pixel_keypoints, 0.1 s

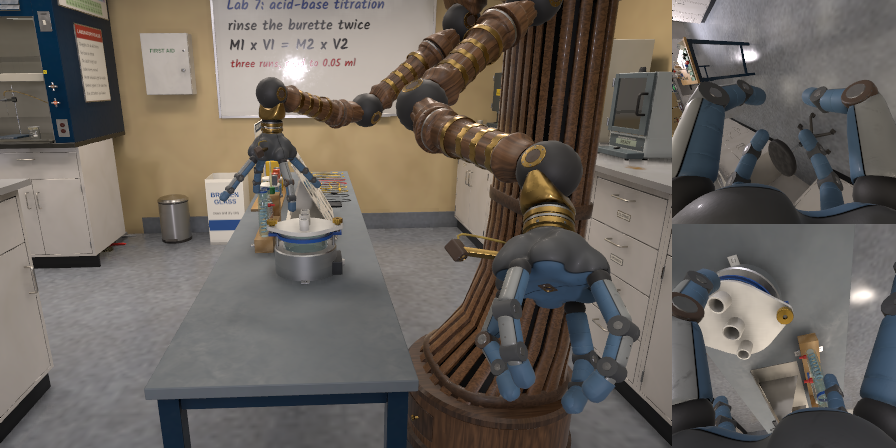R -178 -78 1342, -2 95 31, -56 -27 78, 195, tips 0 -108 179, 145 0 158, 0 108 179, -147 0 157. L 224 168 498, -22 84 -49, -61 27 74, 70, tips 0 45 179, 45 0 179, 0 -45 179, -45 0 179. Base. Camera 522, -1 -96 -28

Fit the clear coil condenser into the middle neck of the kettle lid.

R446385510466460530422434496t500510500i500500500m500489500r501500500 L710583500671737503755734496t500500500i501500500m500500500r500500500 B500500500
